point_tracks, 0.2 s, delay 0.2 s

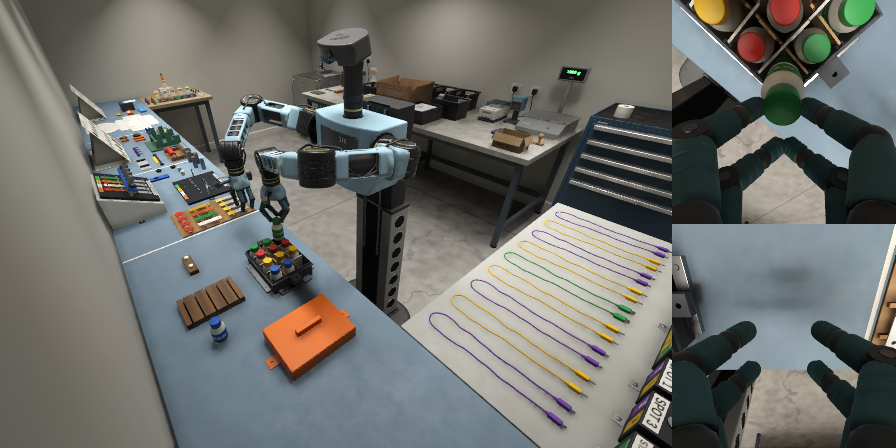R -360 -78 1207, 3 82 57, -62 -43 65, 41, tips 19 -29 131, 19 29 131, -19 28 131, -19 -28 131. L -213 -28 1114, 3 82 57, -99 -4 11, 23, tips 19 18 130, 19 -21 131, -19 -5 130, -19 6 130. Base. Camera 768, -3 -82 -57
0: (236.6, 175.4, 1.138)
1: (246.5, 206.3, 1.187)
2: (239.9, 200.2, 1.227)
3: (0.019, -0.029, 0.131)
4: (0.019, 0.029, 0.131)
5: (-0.019, 0.028, 0.131)
6: (-0.019, -0.028, 0.131)
10: (271.2, 185.7, 1.045)
11: (270.3, 215.0, 1.116)
12: (281.9, 215.4, 1.112)
13: (0.019, 0.018, 0.130)
14: (0.019, -0.021, 0.131)
15: (-0.019, -0.005, 0.130)
16: (-0.019, 0.006, 0.130)
base: (0.000, 0.000, 0.000)

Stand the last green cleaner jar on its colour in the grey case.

0: (236.5, 175.5, 1.138)
1: (246.5, 206.3, 1.187)
2: (239.9, 200.2, 1.227)
4: (0.019, 0.028, 0.131)
10: (273.5, 198.7, 1.075)
11: (274.5, 226.6, 1.145)
12: (281.8, 226.9, 1.142)
13: (0.019, 0.009, 0.127)
14: (0.019, -0.005, 0.125)
15: (-0.019, 0.007, 0.123)
16: (-0.019, -0.008, 0.123)
